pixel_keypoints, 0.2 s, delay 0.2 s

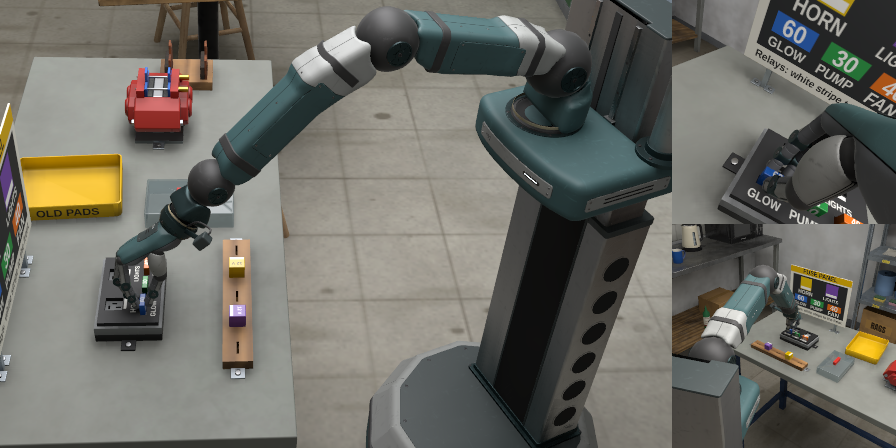R -323 124 1595, -6 90 42, -100 -3 -8, 3, tips 16 37 124, 22 54 126, 4 56 124. Base. Camera 1206, 7 -76 -64

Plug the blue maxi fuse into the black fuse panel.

R306533511314627511303628511t505540477i497472484m501487494 B500500500
